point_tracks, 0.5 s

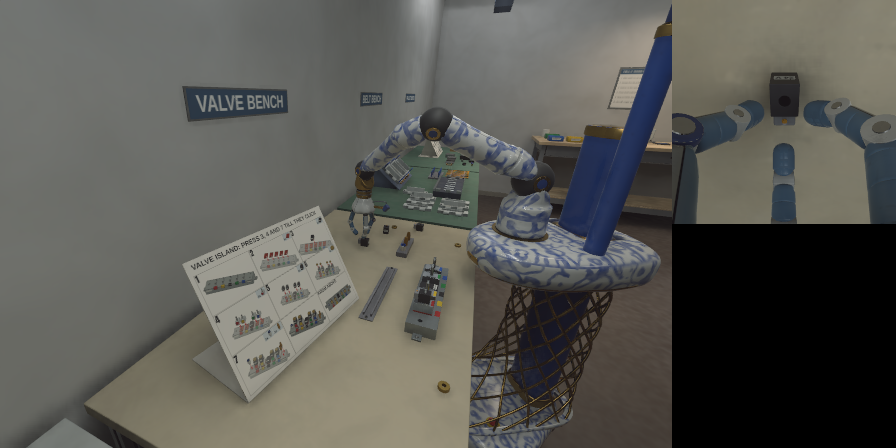R 106 33 1257, -1 93 38, -79 23 -58, 35, tips 0 -26 147, 22 13 146, -22 12 147. Base. Camera 565, 1 -92 -38
0: (362.5, 202.9, 1.212)
1: (366.3, 229.7, 1.273)
2: (356.2, 233.0, 1.241)
3: (0.000, -0.026, 0.147)
4: (0.022, 0.013, 0.146)
5: (-0.022, 0.012, 0.147)
base: (0.000, 0.000, 0.000)

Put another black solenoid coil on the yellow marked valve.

0: (362.4, 205.4, 1.214)
1: (366.4, 231.9, 1.276)
2: (355.7, 235.5, 1.243)
3: (0.000, -0.028, 0.147)
4: (0.024, 0.014, 0.146)
5: (-0.024, 0.013, 0.147)
